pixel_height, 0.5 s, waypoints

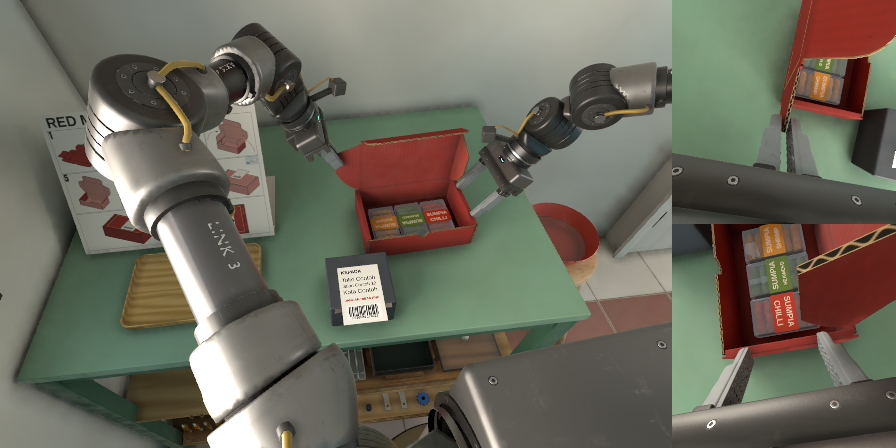R 259 631 564, -55 83 -8, -18 -2 98, 70. L -24 539 595, 45 89 10, 15 4 -99, 8. Base. Camera 706, -3 78 62, 100 4 0

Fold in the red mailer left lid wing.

R469200064498500498499 L335160166499491500492
